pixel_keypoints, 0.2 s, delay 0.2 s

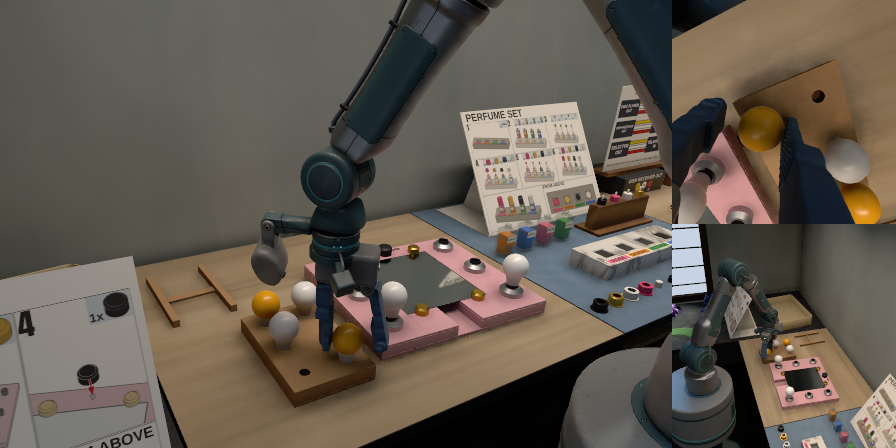R -6 165 781, -4 92 39, -99 -10 13, 62. Base. Camera 514, 4 -92 -39

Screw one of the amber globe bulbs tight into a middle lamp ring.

R498559499514673501477666497 B500500500
